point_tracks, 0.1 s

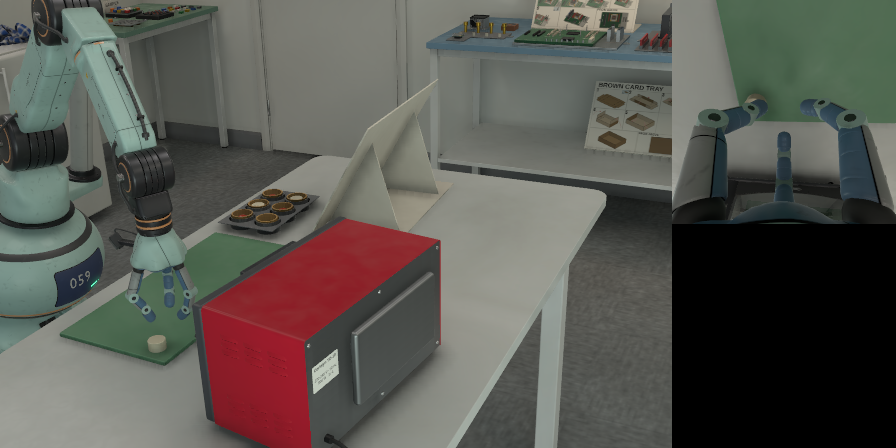R -292 146 1480, 5 91 40, 83 -26 49, 44, tips 0 -30 147, 26 15 147, -26 15 147. Base. Camera 1520, -5 -92 -40
0: (156.5, 244.5, 1.431)
1: (148.7, 313.0, 1.464)
2: (183.0, 301.5, 1.495)
3: (0.000, -0.030, 0.147)
4: (0.026, 0.015, 0.147)
5: (-0.026, 0.015, 0.147)
base: (0.000, 0.000, 0.000)

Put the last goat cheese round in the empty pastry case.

0: (146.8, 258.7, 1.405)
1: (138.8, 328.3, 1.437)
2: (174.0, 316.5, 1.468)
